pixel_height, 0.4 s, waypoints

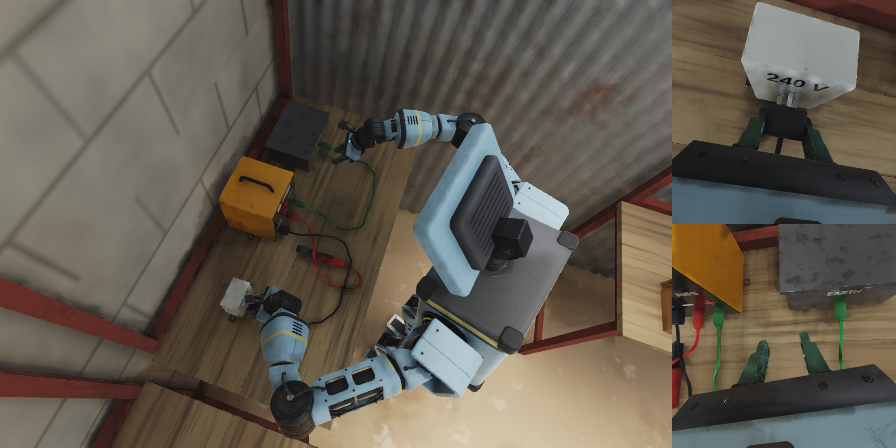R 78 1134 831, -55 83 10, 17 0 99, 43. L -186 1250 293, -54 82 19, 33 0 94, 45. Base. Camera 1302, 6 90 43, 100 -7 0

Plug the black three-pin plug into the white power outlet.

R336155168 L254303053500500500490 B500500500
